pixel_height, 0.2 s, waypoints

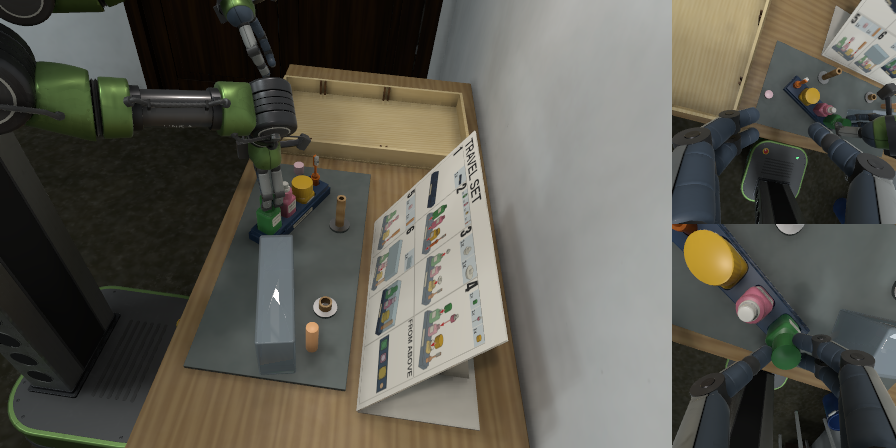R -104 597 646, 1 100 -5, 38 -5 -93, 20, tips 0 -19 145, 12 17 146, -12 20 146. L -123 437 861, 39 90 -17, 9 -22 -97, 50, tips 0 34 145, 12 -33 147, -12 -33 147. Base. Camera 713, 3 72 70, 100 -5 0

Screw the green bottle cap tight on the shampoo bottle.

R267197112501505499484t500522490i500483493m500481492 L263065276500500500501t500499500i500501500m500500500 B500500500
